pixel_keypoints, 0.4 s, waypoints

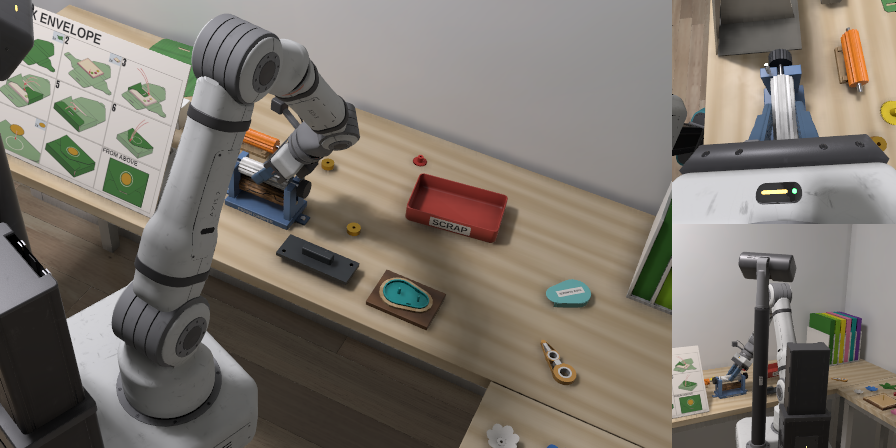R -135 -99 1677, -61 31 73, 46 -61 64, 29. Base. Camera 1205, 6 -71 -70

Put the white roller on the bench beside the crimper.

R476344475432391479443373475 B500500500
